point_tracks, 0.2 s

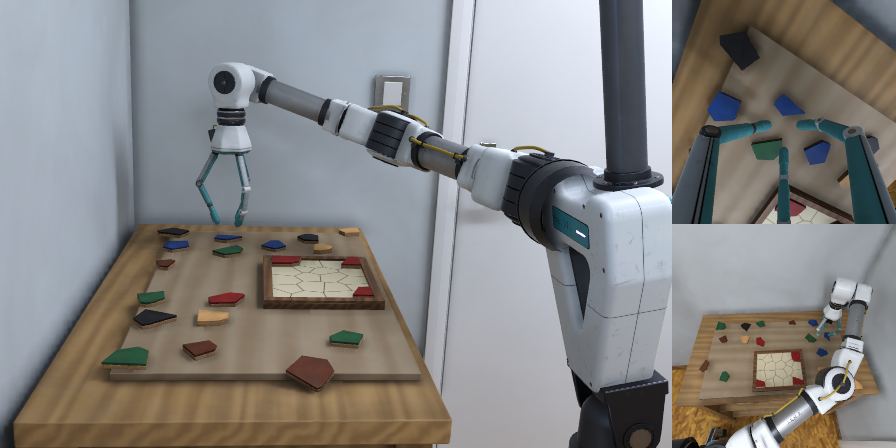R -226 -11 1611, -4 97 23, 99 1 12, 44, tips 0 -29 199, 25 14 199, -25 14 199. Base. Camera 476, 4 -97 -25
0: (230.1, 162.5, 1.583)
1: (214.8, 217.6, 1.607)
2: (245.0, 217.8, 1.614)
3: (0.000, -0.029, 0.199)
4: (0.025, 0.014, 0.199)
5: (-0.025, 0.014, 0.199)
base: (0.000, 0.000, 0.000)

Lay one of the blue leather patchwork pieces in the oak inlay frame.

0: (220.7, 169.0, 1.610)
1: (205.8, 223.1, 1.635)
2: (235.4, 222.9, 1.646)
3: (0.000, -0.028, 0.199)
